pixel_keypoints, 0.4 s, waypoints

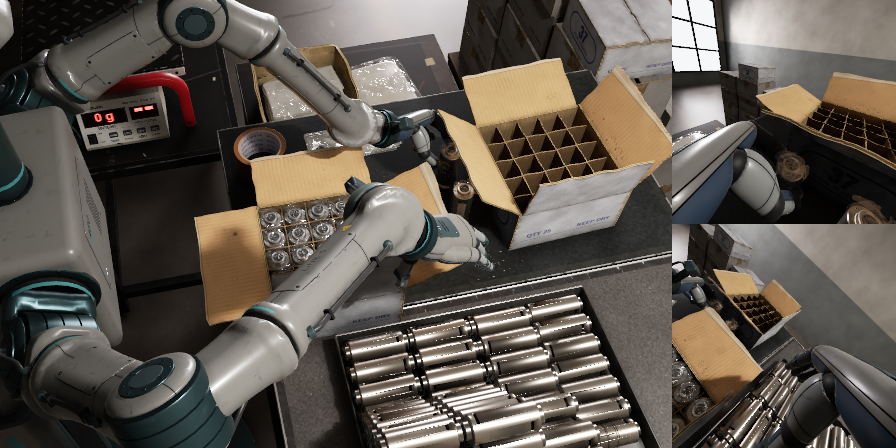R 143 57 1073, 0 58 81, 90 -36 26, 93, tips 15 -10 122, 21 103 119, 4 105 123, -13 105 119, -28 101 98. L 204 -127 1398, 65 64 40, -41 75 -52, 36, tips 15 -22 122, 24 -72 123, 6 -73 123, -9 -31 78, -18 -32 70. Camera 1147, 0 -58 -81

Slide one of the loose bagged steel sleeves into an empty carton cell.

R610483500 L570327500607406503613385497t502481494i499513498m500509497r500501496l501501496
